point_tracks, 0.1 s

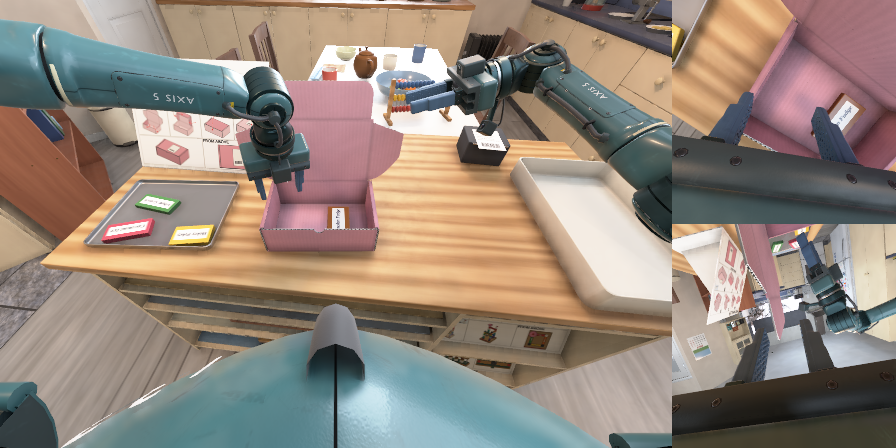R 148 -231 472, -97 19 18, 1 73 -68, 35. L -116 -74 527, -10 47 88, 93 -26 25, 65. Base. Head 0 48. Camera 1274, 0 -67 -74
0: (481.9, 82.4, 0.450)
1: (410.5, 95.1, 0.491)
2: (417.2, 106.7, 0.453)
10: (273.6, 145.8, 0.421)
11: (299.7, 183.5, 0.537)
12: (259.7, 192.6, 0.516)
base: (0.000, 0.000, 0.000)
head: (-0.001, 0.839)

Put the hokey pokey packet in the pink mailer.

0: (482.0, 82.7, 0.451)
1: (410.6, 95.4, 0.491)
2: (417.2, 107.0, 0.454)
10: (240.8, 148.4, 0.425)
11: (269.0, 184.4, 0.544)
12: (229.9, 198.4, 0.511)
